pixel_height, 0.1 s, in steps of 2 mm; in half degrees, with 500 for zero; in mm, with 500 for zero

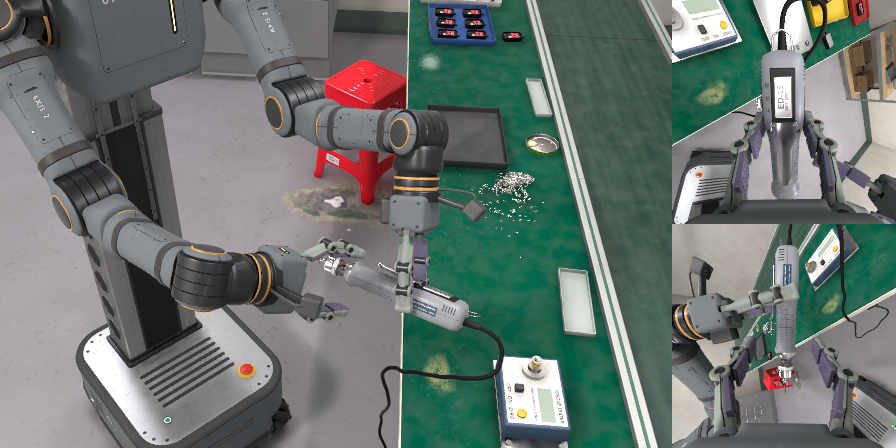R 21 739 722, 75 48 46, -27 85 -46, 74. L 115 774 727, -2 82 -57, -43 -52 -74, 47. Camera 1787, 1 66 75, 100 -1 0

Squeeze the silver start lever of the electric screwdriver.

R344280524 L410293508500500500483
